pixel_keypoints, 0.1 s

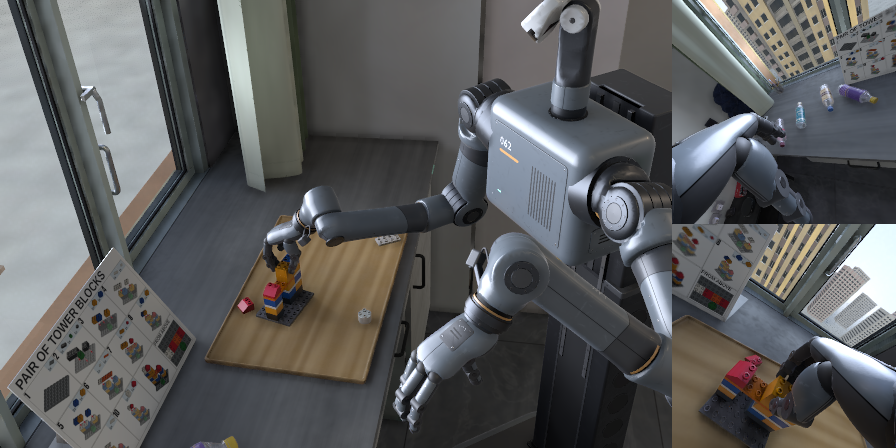R -129 102 1817, 2 82 57, -91 -21 35, 25, tips 17 25 123, 25 67 125, 6 66 125, -14 43 56. L 147 238 1064, 7 81 58, 91 -29 31, 96, tips 17 13 122, 29 -106 123, 6 -107 125, -18 -107 121. Base. Camera 1240, -7 -82 -58

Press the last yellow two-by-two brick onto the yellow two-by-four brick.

R443506504452569505442564502t503534487i499483495m500483493r500500500 L601656501635727501564771501 B500500500
